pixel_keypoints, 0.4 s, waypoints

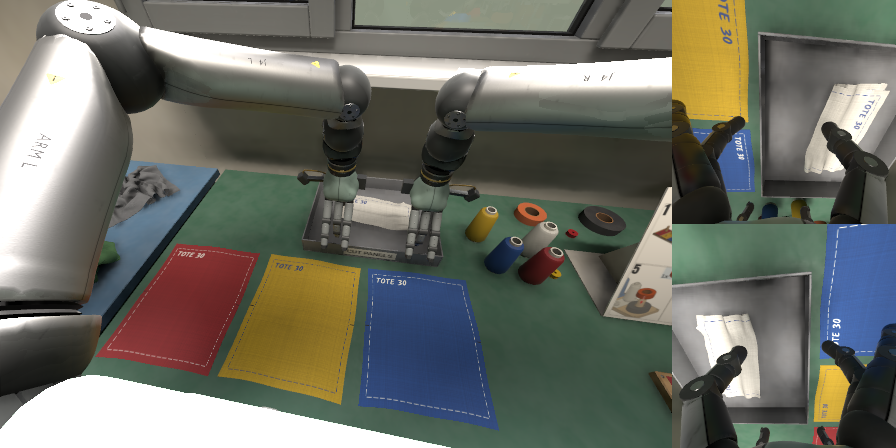R 199 -1 609, 1 63 78, -16 77 -62, 88, tips 0 -53 145, 23 102 129, 0 52 147, -23 100 131. L 12 -21 627, 0 65 76, 15 -75 64, 90, tips 0 54 145, 23 -103 129, 0 -53 146, -23 -101 130. Base. Camera 1373, 0 -66 -75

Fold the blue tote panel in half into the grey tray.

R598451485581481484584529490t500505500i500500500m500496500r500502498 L508437487508471486503515492t500494500i500500499m500505500r500498499
